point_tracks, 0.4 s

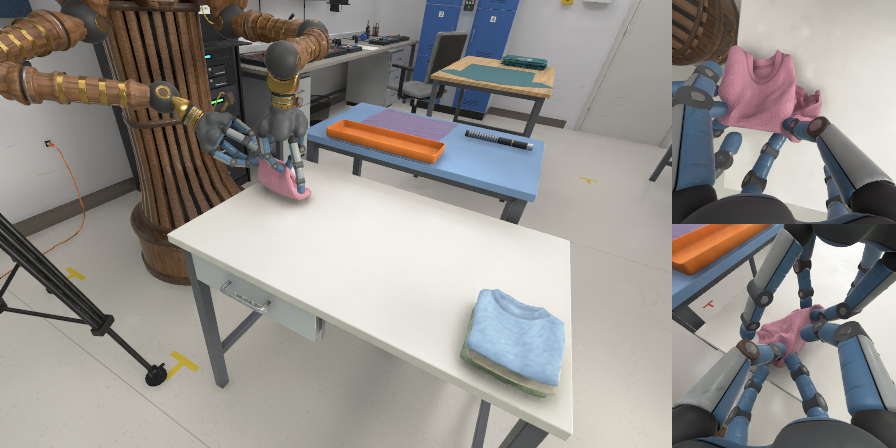R -235 -195 1007, 79 50 36, -43 87 -25, 0, tips 0 -10 178, 45 0 179, 2 10 178, -48 0 179. L -147 -166 969, -9 73 67, 87 -27 41, 2, tips 0 11 179, 116 0 177, -3 -11 178, -116 0 177. Base. Camera 1231, 6 -82 -57
0: (218.2, 132.8, 0.964)
1: (257.0, 154.1, 1.010)
2: (253.6, 159.7, 1.005)
3: (0.000, -0.010, 0.178)
4: (0.045, 0.000, 0.179)
5: (0.002, 0.010, 0.178)
6: (-0.048, 0.000, 0.179)
10: (282.6, 125.4, 0.888)
11: (286.6, 163.8, 0.973)
12: (279.5, 165.3, 0.964)
13: (0.000, 0.011, 0.179)
14: (0.116, 0.000, 0.177)
15: (-0.003, -0.011, 0.178)
16: (-0.116, 0.000, 0.177)
base: (0.000, 0.000, 0.000)

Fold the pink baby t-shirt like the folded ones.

0: (212.1, 143.3, 0.958)
1: (251.8, 163.3, 1.004)
2: (248.5, 169.2, 1.000)
3: (0.000, 0.014, 0.161)
4: (0.046, 0.000, 0.179)
5: (0.000, -0.024, 0.151)
10: (275.3, 136.0, 0.881)
11: (281.1, 173.5, 0.967)
12: (274.4, 175.2, 0.960)
13: (0.000, -0.002, 0.171)
15: (0.000, 0.005, 0.168)
base: (0.000, 0.000, 0.001)
